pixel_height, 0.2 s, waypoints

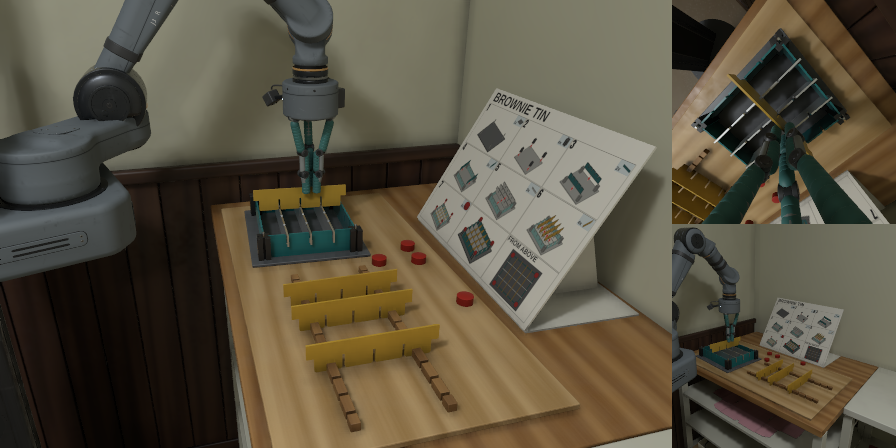R -49 371 1010, -1 100 0, -20 0 98, 7. Base. Camera 470, 0 41 91, 100 0 0

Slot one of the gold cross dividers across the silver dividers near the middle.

R310186096500499499493 B500499500
